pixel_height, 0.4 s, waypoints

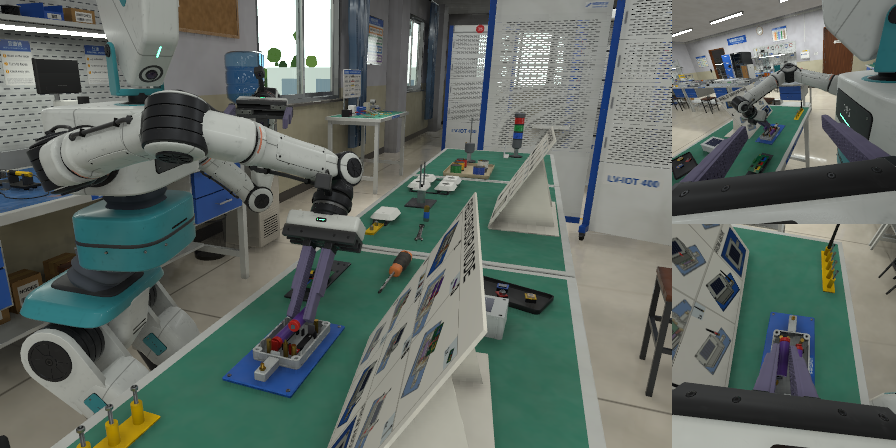R -52 361 703, -24 77 -59, -93 0 38, 17. L -190 106 1181, 2 16 -99, -100 -4 -3, 128. Base. Camera 427, 0 29 96, 100 -1 0

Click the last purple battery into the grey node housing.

R300317058500499500483 L255120322
